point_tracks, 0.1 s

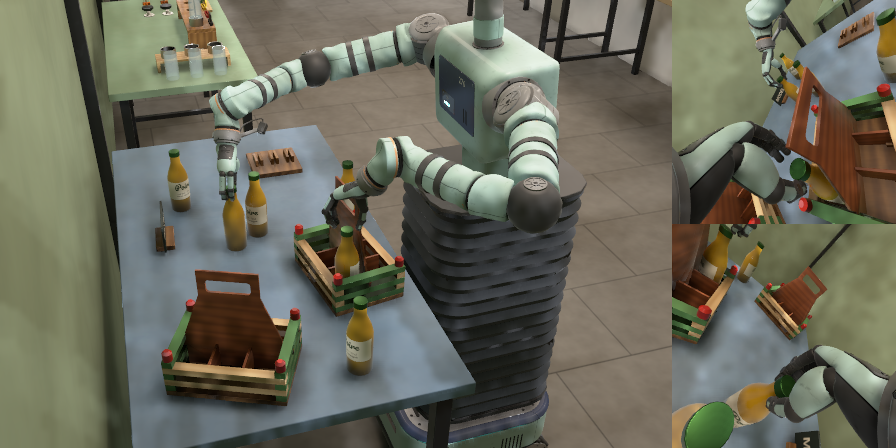R -243 -72 1716, 1 84 54, -11 54 -83, 17, tips 13 25 104, 18 55 105, 3 54 104. L 23 -1 1520, -1 84 54, 94 19 -28, 36, tips 12 -15 104, 18 -64 105, 3 -64 105. Base. Camera 1019, -1 -84 -54
0: (225.7, 145.9, 1.651)
1: (232.4, 188.2, 1.731)
2: (228.8, 196.1, 1.701)
3: (0.013, 0.025, 0.104)
4: (0.018, 0.055, 0.105)
5: (0.003, 0.054, 0.104)
10: (347.2, 171.1, 1.456)
11: (359.2, 224.9, 1.512)
12: (333.4, 219.8, 1.528)
13: (0.012, -0.015, 0.104)
14: (0.018, -0.064, 0.105)
15: (0.003, -0.064, 0.105)
base: (0.000, 0.000, 0.000)

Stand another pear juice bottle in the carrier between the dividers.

0: (225.7, 145.9, 1.650)
1: (231.6, 189.8, 1.725)
2: (229.5, 194.5, 1.707)
3: (0.015, 0.041, 0.098)
4: (0.017, 0.042, 0.101)
5: (0.004, 0.049, 0.103)
10: (347.1, 171.2, 1.456)
11: (359.2, 225.0, 1.513)
12: (333.3, 219.9, 1.528)
13: (0.013, -0.016, 0.104)
